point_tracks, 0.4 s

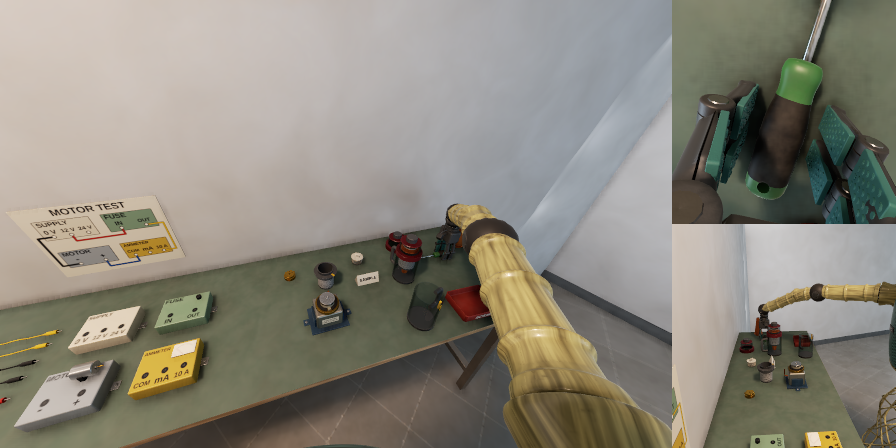R 540 144 1129, 0 83 55, -20 -54 82, 51. Base. Camera 1618, 0 -83 -56
0: (448.9, 232.3, 1.063)
1: (446.4, 256.2, 1.100)
2: (438.1, 247.2, 1.158)
base: (0.000, 0.000, 0.000)

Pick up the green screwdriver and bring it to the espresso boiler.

0: (449.0, 231.9, 1.062)
1: (444.1, 253.3, 1.116)
2: (440.5, 249.3, 1.141)
